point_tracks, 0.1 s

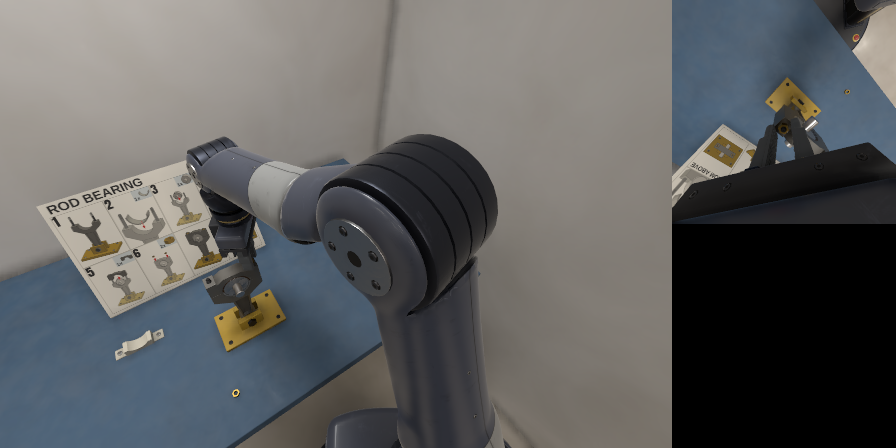R -176 70 601, 1 71 71, 5 70 -71, 22. Base. Head 2 45. Camera 692, 0 -70 -71
0: (233.7, 214.7, 0.517)
1: (249.9, 249.7, 0.616)
2: (246.6, 266.1, 0.586)
base: (0.000, 0.000, 0.000)
head: (0.041, 0.790)

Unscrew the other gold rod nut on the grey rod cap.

0: (233.6, 214.3, 0.517)
1: (249.3, 252.4, 0.611)
2: (247.2, 262.6, 0.592)
